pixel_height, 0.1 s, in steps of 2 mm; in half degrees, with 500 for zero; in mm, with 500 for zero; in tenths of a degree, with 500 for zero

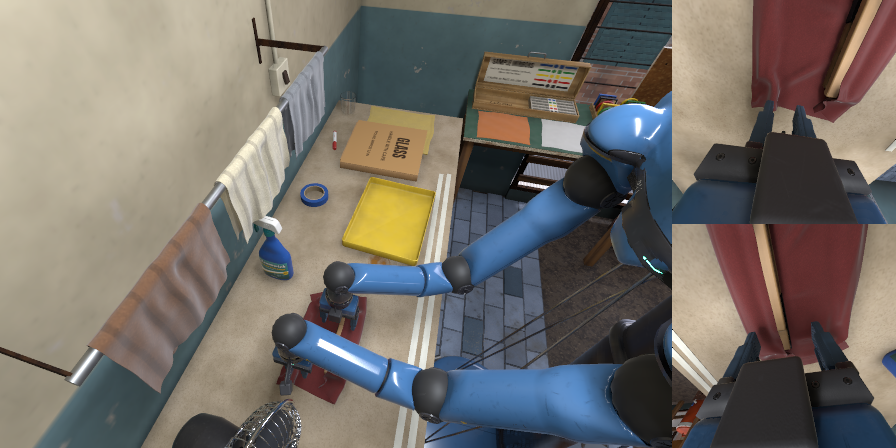R 1 941 466, 0 100 0, -96 0 29, 74. L -106 941 330, 0 100 0, 96 0 -29, 30. Base. Camera 1845, -1 75 66, 100 1 0

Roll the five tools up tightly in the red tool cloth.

R342328452500500500509 L297368452500500500500 B500500500
